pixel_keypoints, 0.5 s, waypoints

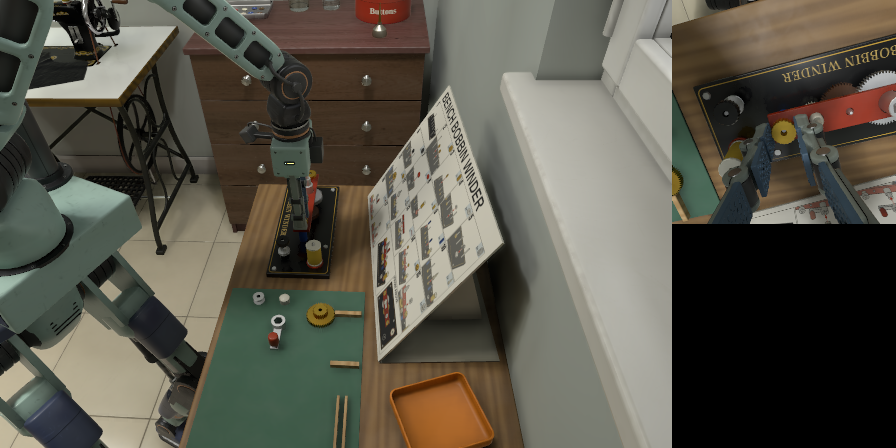R -67 -19 972, 4 74 67, 6 -67 74, 24. Base. Camera 1512, -4 -74 -67

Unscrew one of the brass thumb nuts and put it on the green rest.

R458407500472488510456480490 B499500500
